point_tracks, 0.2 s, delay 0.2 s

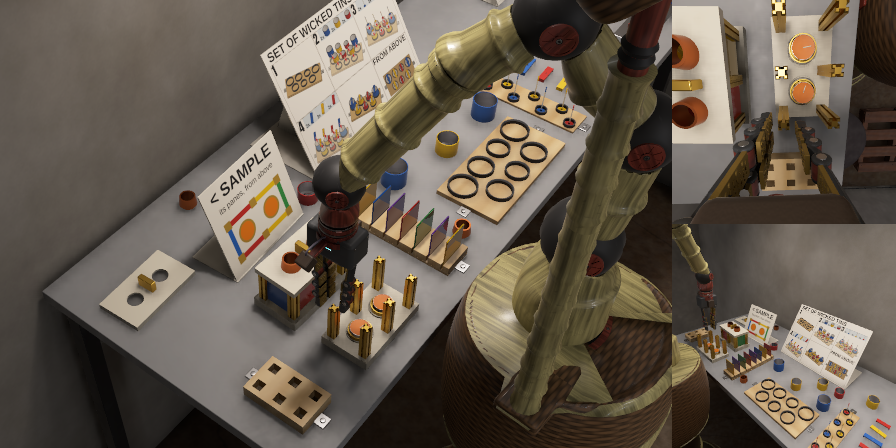R -1 125 1605, -3 68 74, 81 45 -39, 28. Base. Camera 1398, 2 -68 -74
0: (336.0, 249.8, 1.517)
1: (323.0, 288.9, 1.615)
2: (345.5, 302.2, 1.596)
base: (0.000, 0.000, 0.000)

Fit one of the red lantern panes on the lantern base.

0: (335.9, 248.1, 1.516)
1: (322.9, 287.3, 1.614)
2: (345.4, 300.7, 1.595)
